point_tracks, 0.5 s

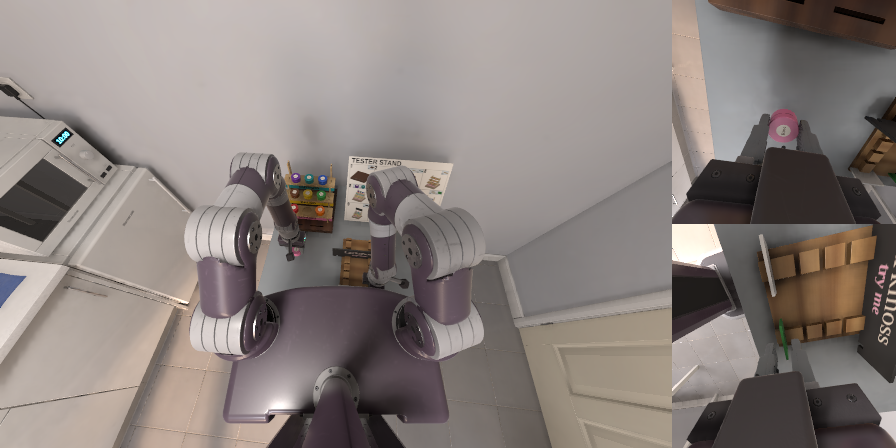R 137 237 848, 0 50 87, 10 -86 50, 22. L -164 104 923, 0 51 86, 100 8 -5, 40. Base. Head 0 60. Camera 923, 0 -50 -87
0: (376.3, 276.4, 0.744)
1: (371.1, 291.3, 0.838)
2: (371.3, 280.1, 0.859)
10: (290.3, 234.9, 0.820)
11: (302.5, 249.0, 0.922)
12: (288.1, 247.6, 0.925)
base: (0.000, 0.000, 0.000)
head: (0.001, 1.047)

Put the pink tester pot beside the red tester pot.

0: (376.3, 276.5, 0.744)
1: (371.1, 291.4, 0.838)
2: (371.3, 280.1, 0.859)
10: (293.4, 221.2, 0.830)
11: (304.3, 236.5, 0.933)
12: (291.5, 235.3, 0.935)
